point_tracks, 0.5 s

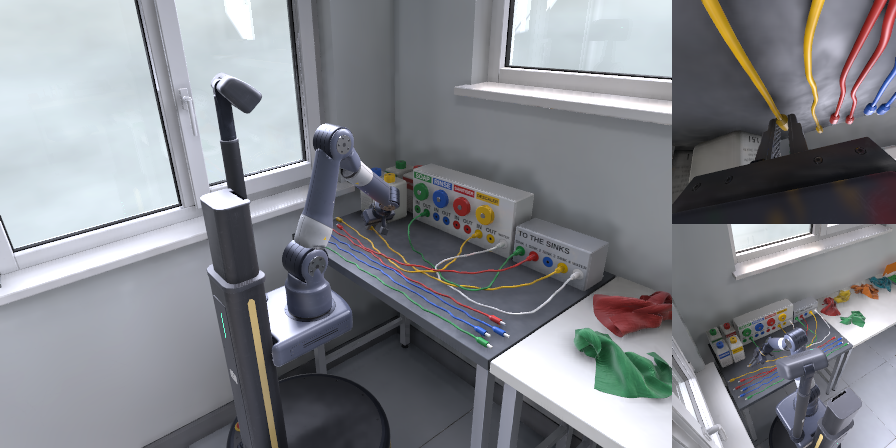R 132 7 1825, -22 42 88, -91 23 -34, 14. Base. Camera 812, -6 -90 -42
0: (379.2, 210.9, 1.719)
1: (373.5, 223.8, 1.830)
2: (365.6, 225.8, 1.819)
base: (0.000, 0.000, 0.000)

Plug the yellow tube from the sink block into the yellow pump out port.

0: (393.6, 206.1, 1.653)
1: (391.0, 219.4, 1.765)
2: (385.7, 220.1, 1.763)
